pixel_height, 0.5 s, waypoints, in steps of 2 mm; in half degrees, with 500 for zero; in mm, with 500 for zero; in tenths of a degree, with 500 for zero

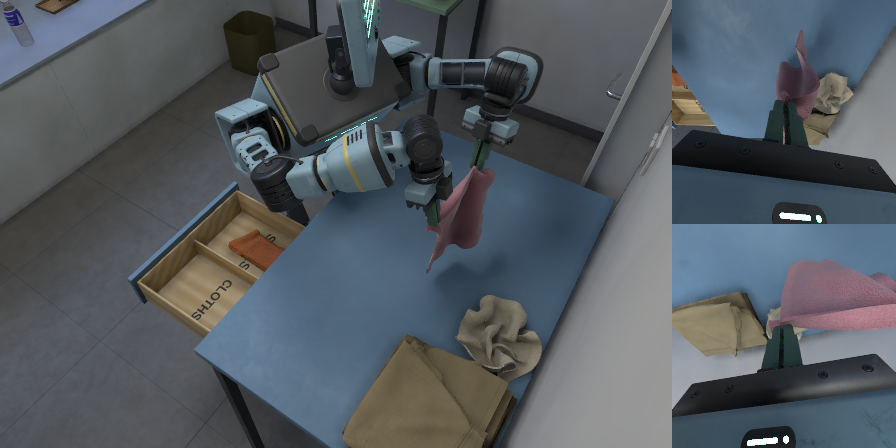R 187 865 718, 20 97 -14, 57 0 82, 2. L 305 861 878, -16 95 -27, 72 -8 -69, 5. Base. Camera 1962, -2 77 63, 100 3 0

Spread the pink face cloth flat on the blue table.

R454234546492500491498 L495177548497499493495 B500500500
